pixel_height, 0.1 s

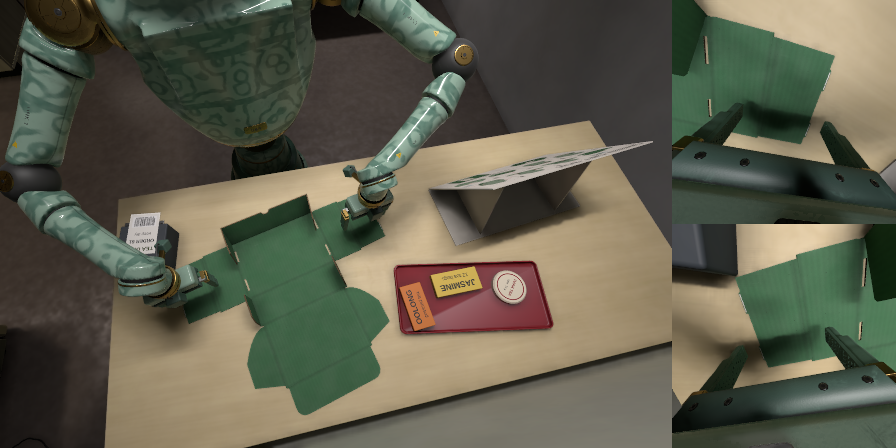R -347 807 144, 4 100 3, 90 -5 43, 109. L 93 807 353, -4 100 -3, 90 5 42, 109. Base. Camera 853, 2 92 38, 100 -2 0

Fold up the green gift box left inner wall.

R191291042500500500500 L363217042500500500500
